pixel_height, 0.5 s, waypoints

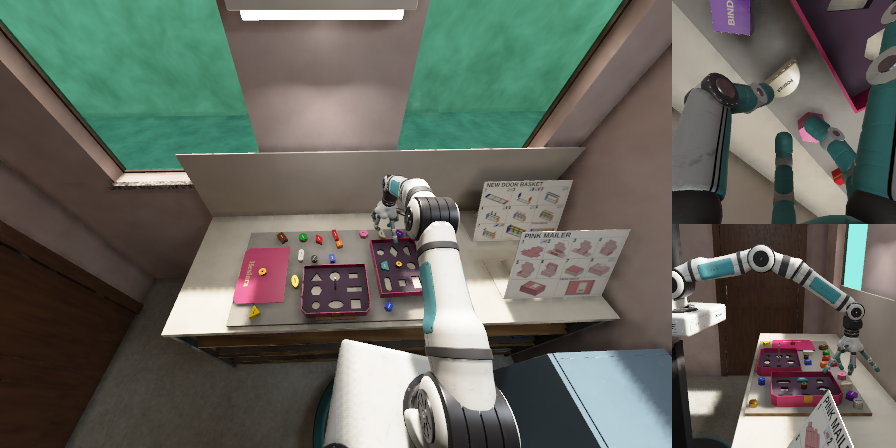R 227 819 703, 0 100 0, -100 0 -7, 40, tips 0 -28 147, 107 -34 134, 16 23 147, -17 23 147, -112 -36 130. Base. Camera 921, 0 76 65, 100 0 0

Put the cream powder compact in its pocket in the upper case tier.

R380232042500502500501t500501500i504499496m500500500r501499500l500500500 B500500500
